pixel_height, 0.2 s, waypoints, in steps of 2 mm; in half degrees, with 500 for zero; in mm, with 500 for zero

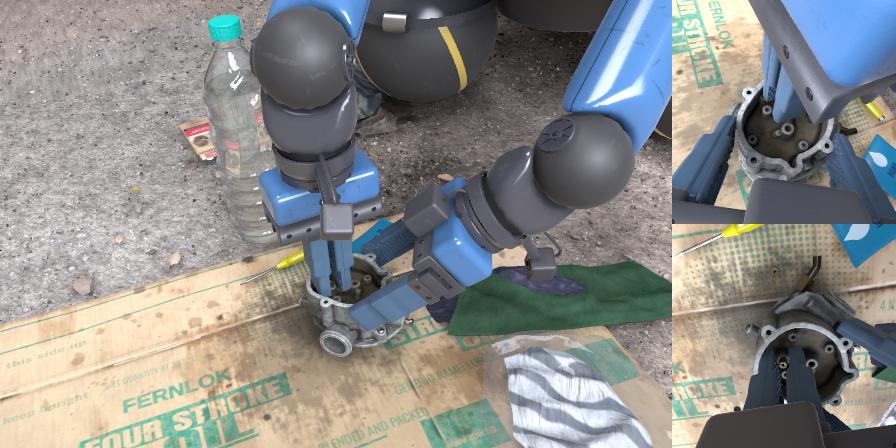R -42 424 459, 0 100 0, 93 0 38, 10. L -2 432 456, -76 64 13, 16 0 99, 76. Camera 491, -5 62 79, 100 9 0

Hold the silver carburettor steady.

R330278033501500500490 L372281029500500500490
